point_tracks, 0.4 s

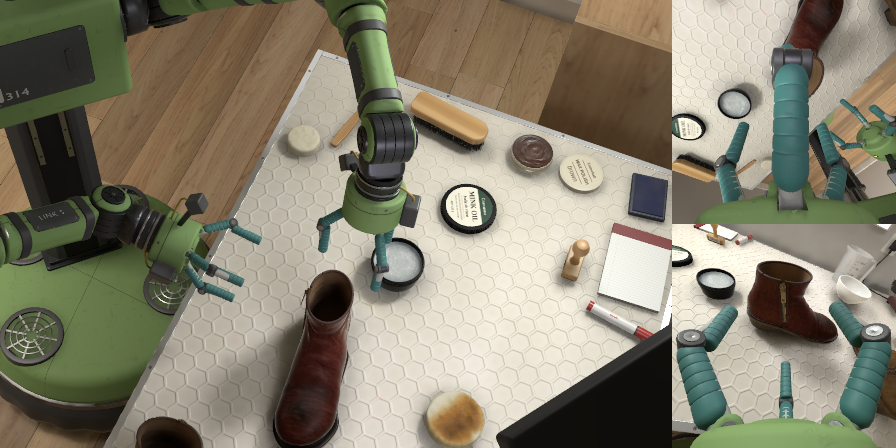R -136 77 1625, 90 42 9, 1 18 -98, 102. L 37 52 1550, -13 71 69, -66 45 -60, 102. Camera 2370, 6 -52 -85
0: (172.8, 240.6, 1.614)
1: (247.9, 264.8, 1.685)
2: (242.3, 283.0, 1.565)
10: (373.3, 198.4, 1.467)
11: (332.5, 279.3, 1.513)
12: (386.8, 239.4, 1.586)

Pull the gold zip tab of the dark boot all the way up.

done
